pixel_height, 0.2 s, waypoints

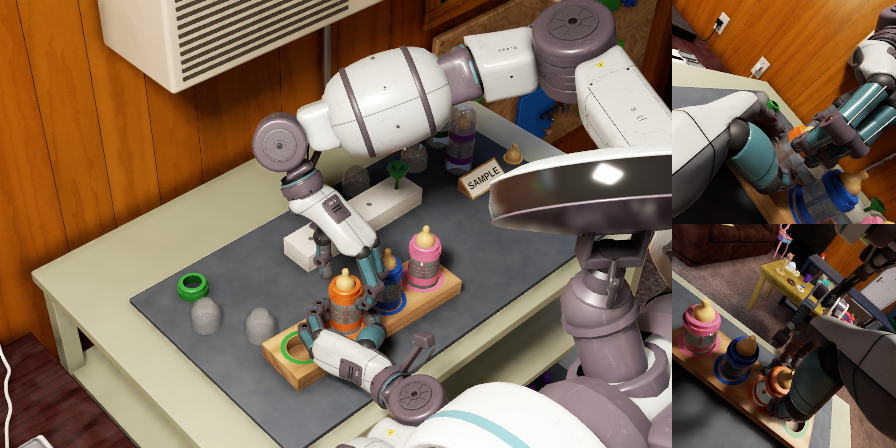R 27 1136 1174, 0 100 -2, 75 -1 -66, 63, tips 21 17 153, 30 99 155, 6 100 155. L 24 1194 1165, 3 22 97, 100 0 -3, 44, tips 22 -24 153, 30 -89 155, 6 -89 154. Base. Camera 1269, 1 66 76, 100 -1 0

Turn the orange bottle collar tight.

R345282128503457499501t501499501i500500500m500500500 L344311074500500499486t504467492i500523494m500513496 B500501500
